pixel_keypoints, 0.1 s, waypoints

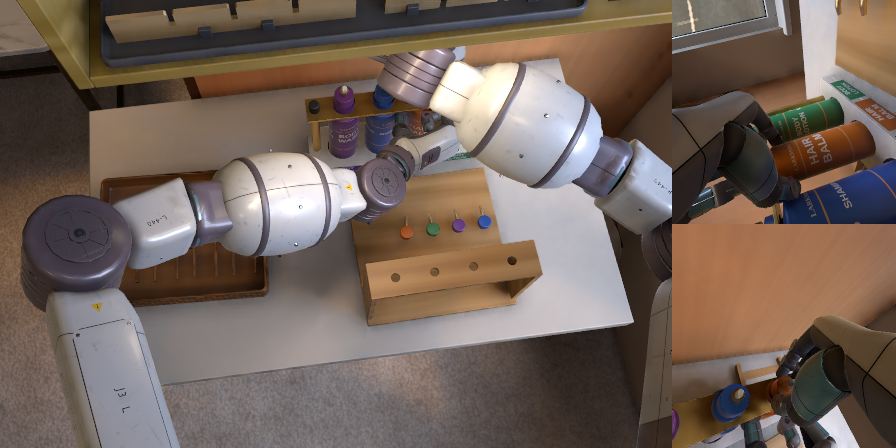R 155 -235 1113, -1 33 94, 58 -77 27, 23, tips 20 36 153, 30 79 154, 6 79 154. L 159 -208 1167, -5 -75 66, -100 6 -2, 28, tips 23 -25 153, 22 -90 155, 9 -55 78. Base. Camera 1195, 0 -34 -94

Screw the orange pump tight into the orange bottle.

R600234502585305503594287499t507534487i499477491m501486495 L598393500579327500597325500t503463489i506538488m500500500 B500500500
